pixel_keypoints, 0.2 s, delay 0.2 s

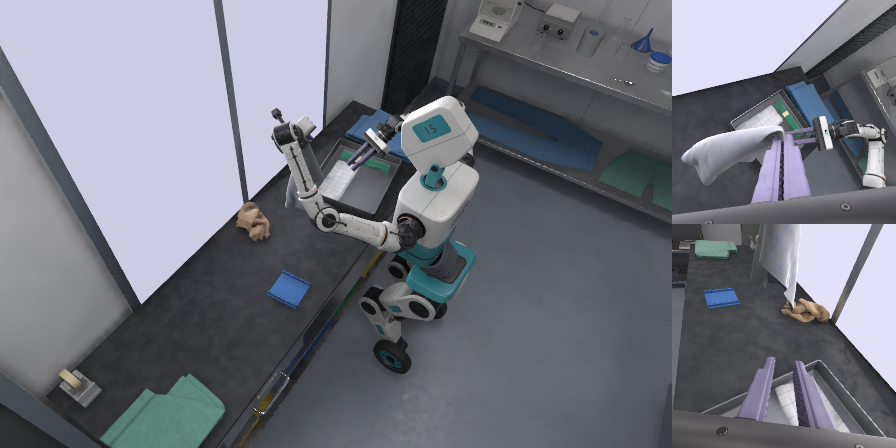R 68 -252 2024, -73 67 15, -52 -69 51, 26. L -97 -302 1659, 21 -12 97, 69 -68 -24, 2. Base. Camera 1639, 6 -62 -78

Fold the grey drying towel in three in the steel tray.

R532387501516421495508408498 L462368500475366499469376501
